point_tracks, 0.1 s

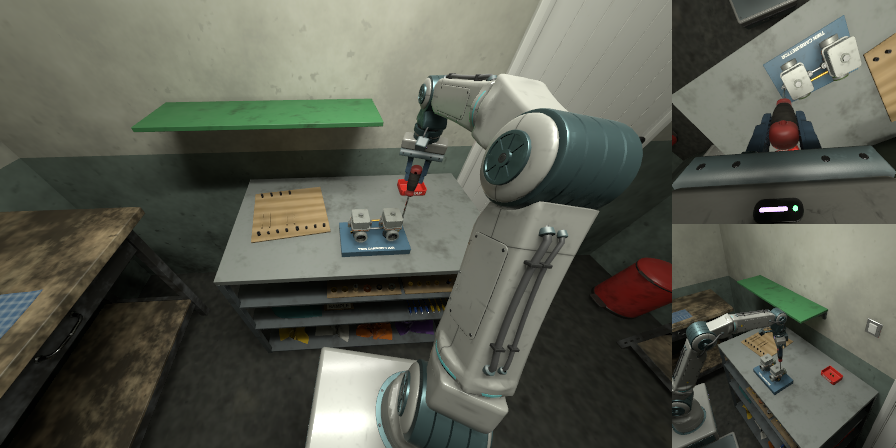R 233 -139 666, 1 69 73, -94 -25 25, 31. Camera 672, 0 -69 -72
0: (424.8, 137.2, 0.579)
1: (422.2, 177.9, 0.660)
2: (404.7, 174.5, 0.672)

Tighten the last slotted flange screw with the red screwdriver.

0: (423.9, 137.5, 0.580)
1: (418.9, 179.5, 0.656)
2: (406.9, 173.2, 0.679)
